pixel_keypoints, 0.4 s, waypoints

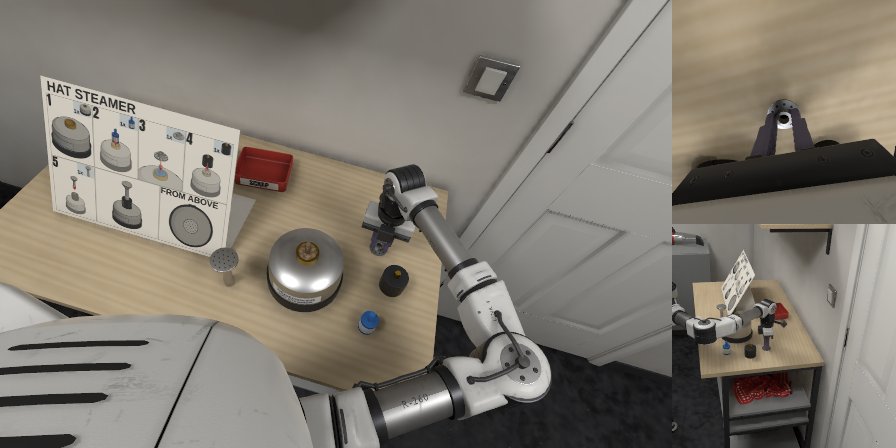R 108 50 885, -12 58 81, 95 31 -9, 21. Base. Camera 1548, 12 -58 -81

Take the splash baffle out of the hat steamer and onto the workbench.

R554485499532523500554534499 B500500500
